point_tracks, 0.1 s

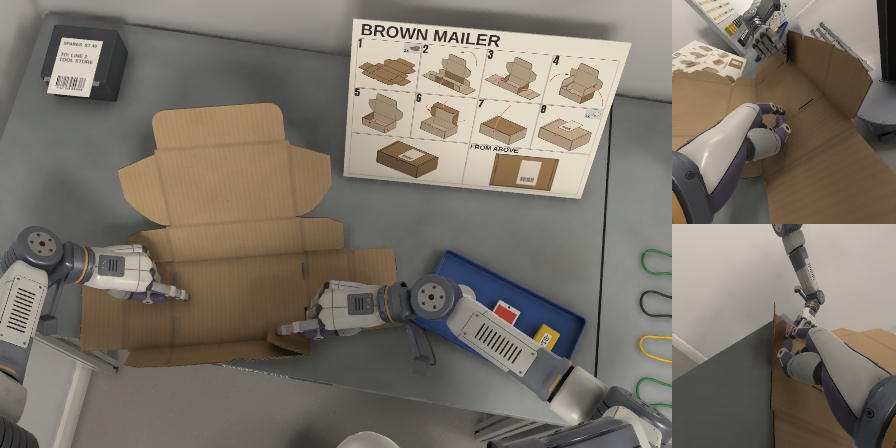R -35 171 1251, -52 30 80, -85 -15 -50, 0, tips 32 78 95, 28 112 121, 5 40 64, -10 38 59, -22 37 55. L -318 116 1284, 16 33 93, -99 10 13, 0, tips 33 -78 95, 29 -111 121, 5 -40 64, -10 -37 59, -22 -37 55. Camera 1245, -1 -33 -94
0: (352.7, 310.7, 1.155)
1: (319.0, 326.4, 1.256)
2: (308.5, 325.5, 1.246)
3: (0.032, 0.078, 0.095)
4: (0.028, 0.112, 0.121)
5: (0.005, 0.040, 0.064)
6: (-0.010, 0.038, 0.059)
7: (-0.022, 0.037, 0.055)
10: (118.2, 272.2, 1.173)
11: (142.7, 291.4, 1.286)
12: (153.9, 290.4, 1.283)
13: (0.033, -0.078, 0.095)
14: (0.029, -0.111, 0.121)
15: (0.005, -0.040, 0.064)
16: (-0.010, -0.037, 0.059)
17: (-0.022, -0.037, 0.055)

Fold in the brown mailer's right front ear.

0: (349.9, 316.9, 1.159)
1: (316.7, 332.0, 1.260)
2: (306.3, 331.1, 1.250)
3: (0.033, 0.079, 0.094)
4: (0.029, 0.113, 0.120)
10: (120.6, 274.3, 1.181)
11: (141.9, 293.3, 1.294)
12: (153.2, 292.4, 1.292)
14: (0.026, -0.093, 0.126)
17: (-0.021, -0.038, 0.055)
